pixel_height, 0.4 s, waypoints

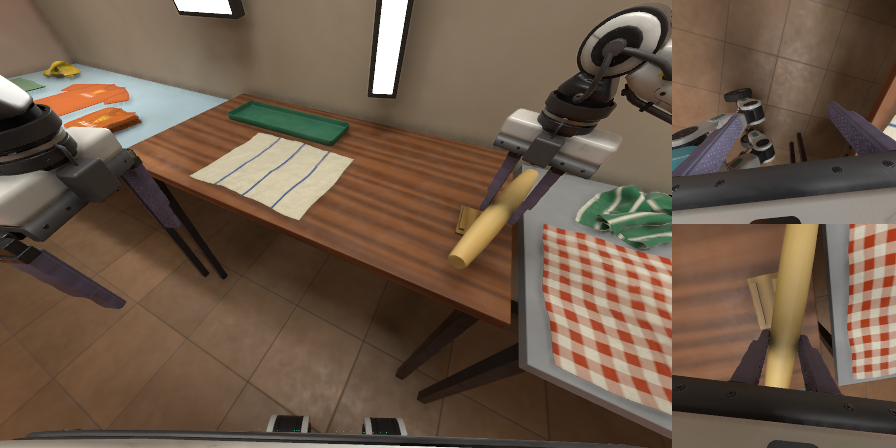R 318 315 320, 1 100 0, 68 0 -73, 42. L -285 288 195, 0 100 0, 8 0 100, 128. Base. Head 1 48. Camera 415, 0 74 67, 100 0 0

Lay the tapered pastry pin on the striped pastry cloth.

R512214118500525500490 L143255128 B500500500
